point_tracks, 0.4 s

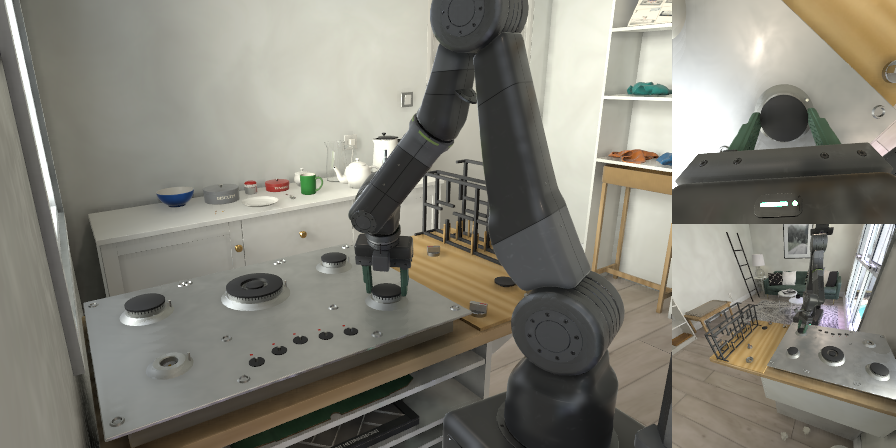R 107 135 1039, 11 84 52, 96 5 -27, 63. Base. Camera 519, -4 -95 -30
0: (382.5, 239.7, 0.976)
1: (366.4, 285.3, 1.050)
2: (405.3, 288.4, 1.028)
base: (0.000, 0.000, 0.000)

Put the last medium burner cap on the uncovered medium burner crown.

0: (382.7, 239.9, 0.976)
1: (363.1, 285.1, 1.052)
2: (409.1, 288.9, 1.026)
